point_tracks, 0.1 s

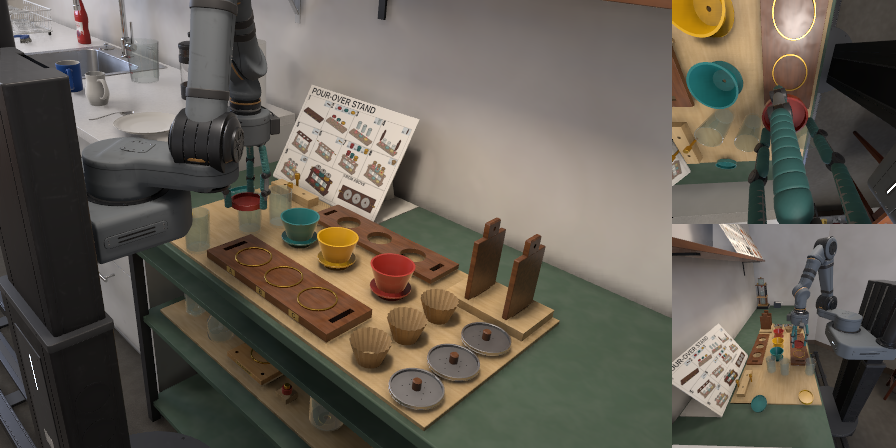R -195 -57 1316, -5 88 47, -2 47 -88, 72. Base. Camera 1500, 5 -89 -46
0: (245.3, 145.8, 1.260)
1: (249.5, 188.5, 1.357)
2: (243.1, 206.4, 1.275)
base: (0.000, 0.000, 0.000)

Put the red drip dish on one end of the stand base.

0: (251.6, 162.3, 1.237)
1: (255.2, 205.4, 1.331)
2: (249.3, 223.3, 1.254)
